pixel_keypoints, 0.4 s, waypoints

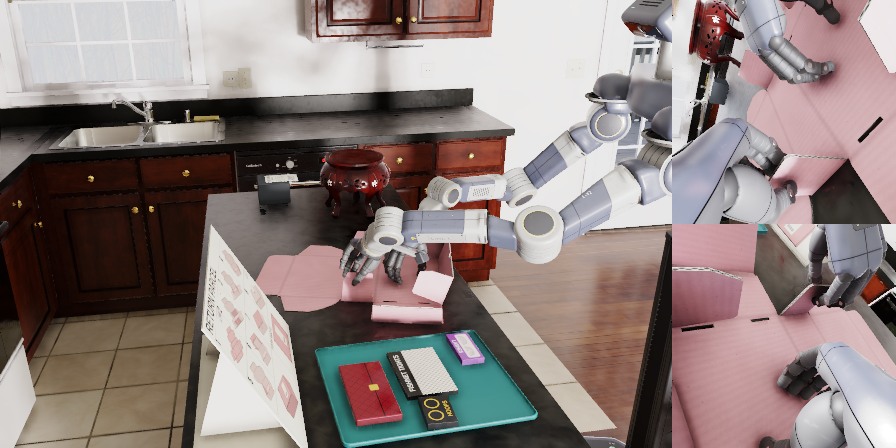R 188 135 1628, 1 93 37, -88 18 -44, 52, tips 14 11 124, 21 77 125, 4 78 125, -13 80 121, -27 82 109. L 47 137 1516, -45 80 38, -12 37 -92, 0, tips 16 -43 121, 21 -56 124, 4 -58 124, -13 -57 122, -28 -59 109. Base. Camera 750, -2 -93 -37

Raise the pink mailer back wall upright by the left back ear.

R573527507582585506562595509t506509502i500505502m500504502r500500500l500500500 L545522498522583498522578498t503477489i499514494m501508497r501506498l501502500 B501500500
